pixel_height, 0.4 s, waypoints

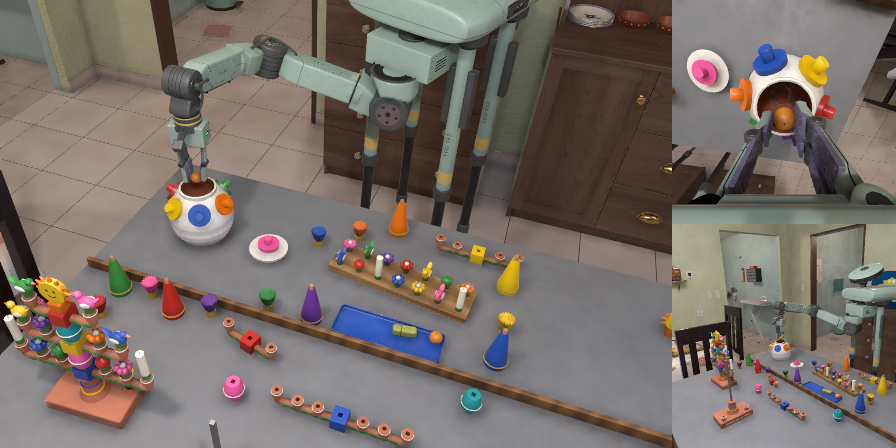R -319 892 1189, 0 100 0, -99 0 15, 27. Base. Camera 1085, 2 66 75, 100 -3 0

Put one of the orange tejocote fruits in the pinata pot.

R197183157500500499498 B500500500
